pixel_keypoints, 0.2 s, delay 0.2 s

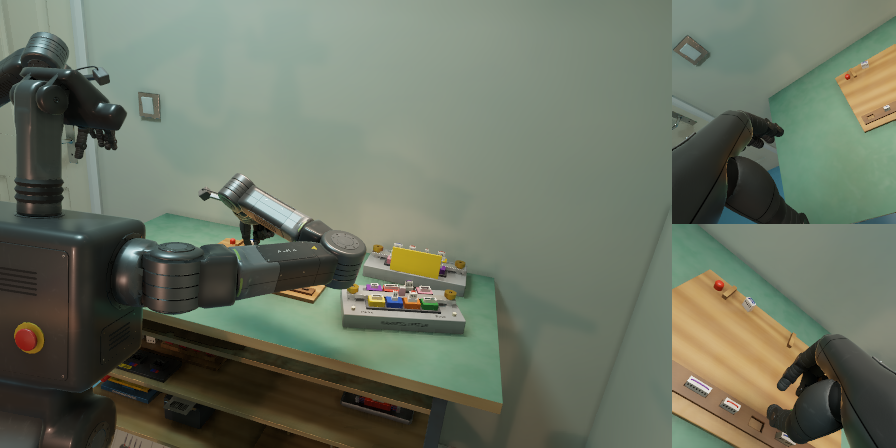R -225 63 1224, -7 91 41, 30 -37 88, 8, tips 15 31 124, 16 63 125, 6 43 74, -10 40 66, -22 39 59. L -549 -172 1031, -9 94 34, -14 32 -94, 96, tips 15 12 123, 21 -106 124, 4 -106 125, -13 -107 122, -28 -104 102. Base. Camera 598, 9 -94 -34

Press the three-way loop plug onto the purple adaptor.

R377479525376540526381536519t500500501i500500500m500500500r500500500l500500500 L256306501 B500500500
